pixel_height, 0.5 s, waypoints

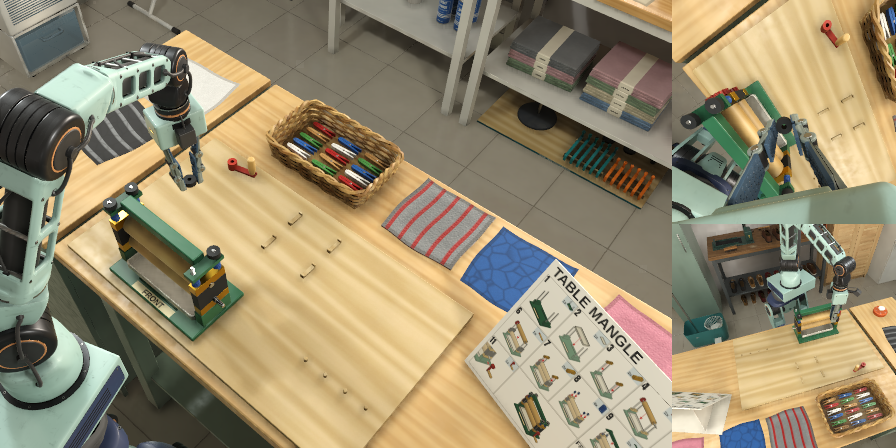R -265 1011 901, 1 100 0, 83 -1 56, 25. Base. Camera 1253, 3 79 61, 100 -3 0

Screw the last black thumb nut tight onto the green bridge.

R181238266498485501494 B500500500
